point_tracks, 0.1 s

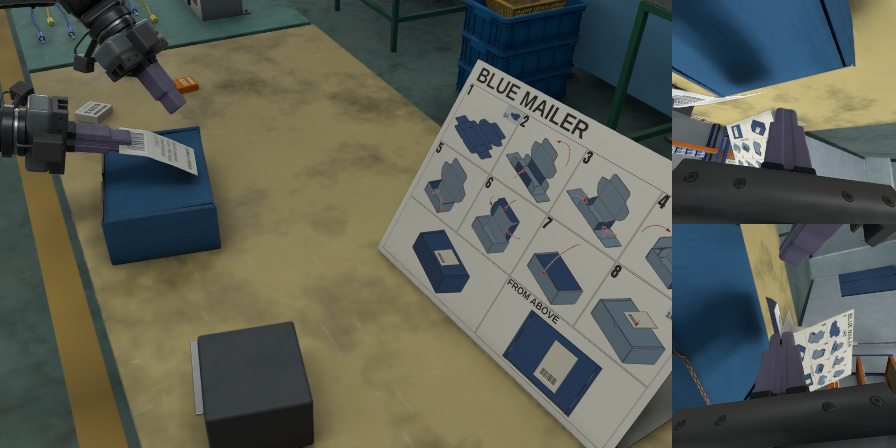R -302 -117 967, 91 4 41, 27 -81 -52, 0. L -248 -186 1047, 60 77 22, 43 -54 72, 0. Base. Camera 1489, 0 -80 -60
0: (27.5, 132.1, 0.918)
1: (120.0, 146.1, 0.972)
2: (121.4, 133.5, 0.961)
10: (120.1, 36.4, 1.021)
11: (176.8, 98.7, 1.054)
12: (168.9, 104.1, 1.040)
base: (0.000, 0.000, 0.000)

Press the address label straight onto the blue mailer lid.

0: (27.2, 128.6, 0.924)
1: (119.1, 142.7, 0.978)
2: (120.6, 129.9, 0.967)
10: (120.1, 36.7, 1.020)
11: (176.8, 99.0, 1.054)
12: (168.9, 104.5, 1.039)
